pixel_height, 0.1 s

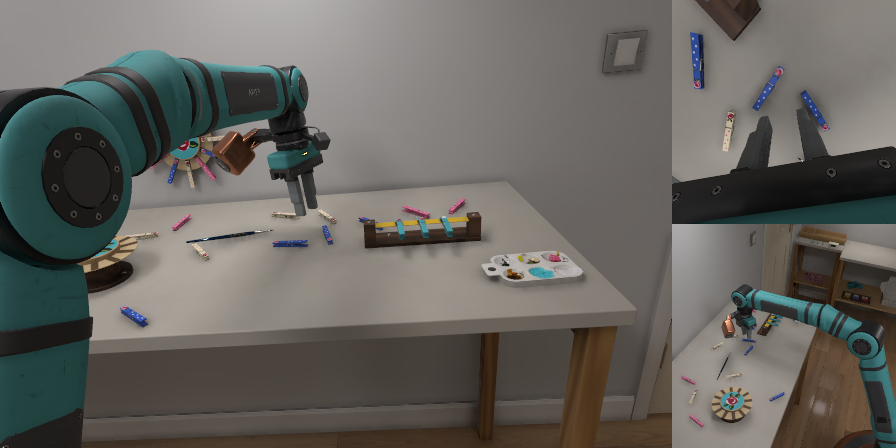R -89 313 825, 9 99 -5, -53 0 -85, 30. Camera 386, -4 40 92, 100 9 0

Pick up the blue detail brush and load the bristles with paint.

R275208063502465505500
